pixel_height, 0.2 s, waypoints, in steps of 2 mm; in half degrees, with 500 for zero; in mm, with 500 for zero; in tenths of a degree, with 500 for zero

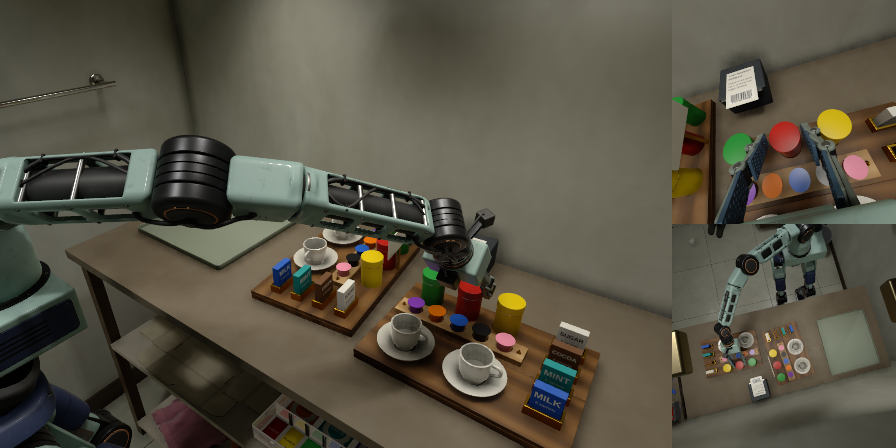R 261 540 723, 38 76 52, 80 0 -60, 58. Base. Camera 1424, -1 49 87, 100 1 0

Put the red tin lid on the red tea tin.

R470278448
